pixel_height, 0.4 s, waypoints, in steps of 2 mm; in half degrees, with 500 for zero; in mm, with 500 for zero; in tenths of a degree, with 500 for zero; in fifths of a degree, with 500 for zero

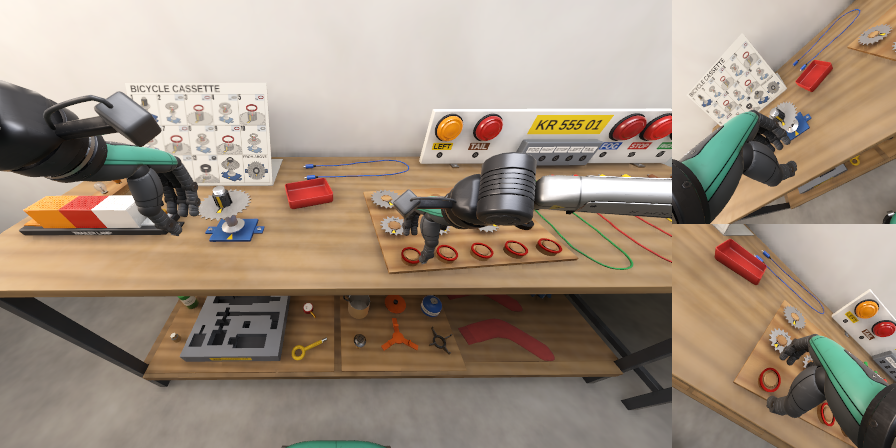R 164 332 314, 0 100 1, -8 -1 100, 60, tips 15 9 124, 23 85 126, 6 84 126, -10 40 66, -22 39 60. L -234 218 259, -1 100 2, 0 2 -100, 26, tips 15 -26 124, 21 -68 125, 4 -67 125, -12 -68 122, -28 -70 109. Base. Head 0 33. Camera 1276, 0 67 75, 100 0 0

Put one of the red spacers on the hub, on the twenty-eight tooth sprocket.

R412252455500500500499t499500501i500500500m500500500r500500499l500500500 L181217529500500500499t500500500i500500500m500501500r500500500l500500500 B500500500
